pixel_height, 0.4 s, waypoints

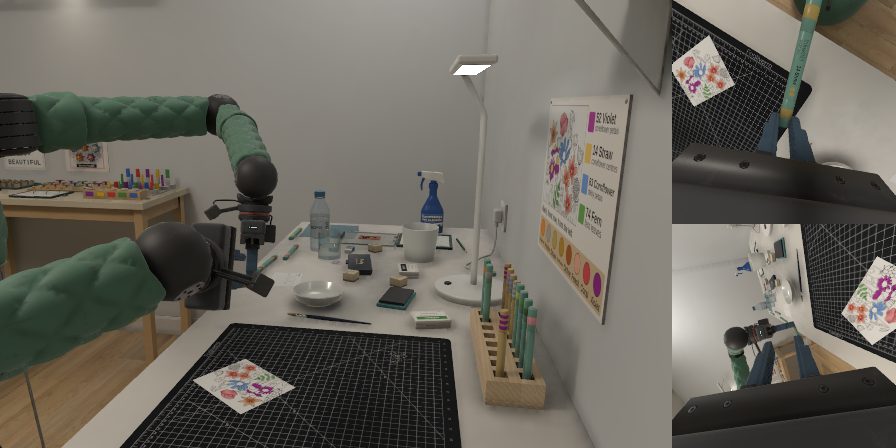R -149 243 753, 16 35 93, -6 94 -34, 28. L -172 349 1019, -5 97 -22, -12 22 97, 15. Base. Camera 457, 0 22 97, 100 0 0

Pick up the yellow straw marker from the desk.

R235269214500500500500 L258275126490446518485 B500500500
